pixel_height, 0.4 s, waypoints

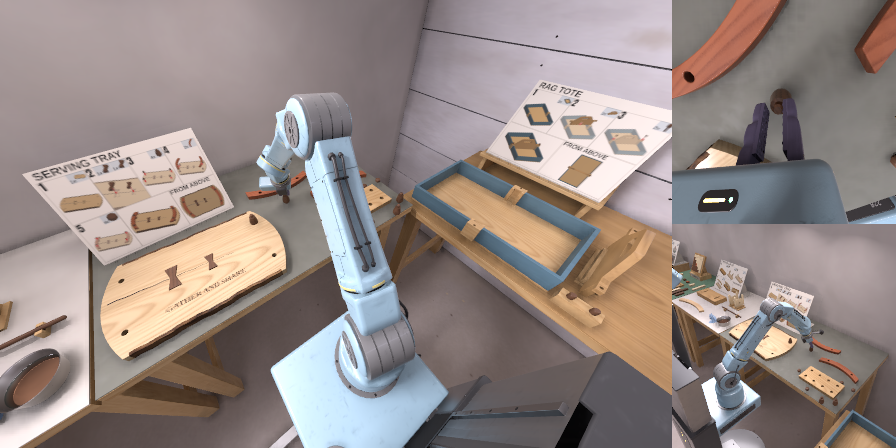R -191 559 660, -2 93 37, 100 -1 8, 18. Base. Camera 615, 0 75 67, 100 0 0

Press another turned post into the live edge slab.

R285192055500500500482 B500500500
